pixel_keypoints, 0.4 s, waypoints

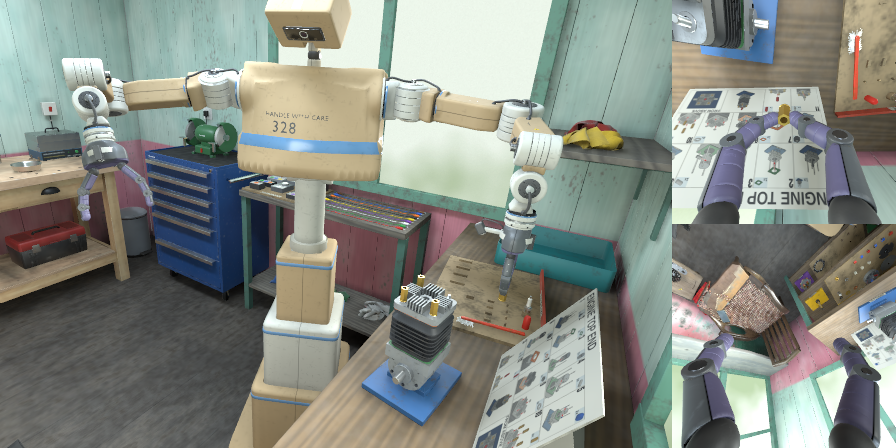R -491 -38 870, 25 97 1, 95 -25 18, 120, tips 0 -68 146, 0 68 147. L 380 142 870, -5 94 34, 50 -27 82, 8, tips 0 13 146, 0 -12 147. Base. Camera 1519, 6 -93 -36

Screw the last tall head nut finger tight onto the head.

R269396500250485500315463500t500500500i500500500 L650487448638563447641569451t500488494i500519491 B500500500
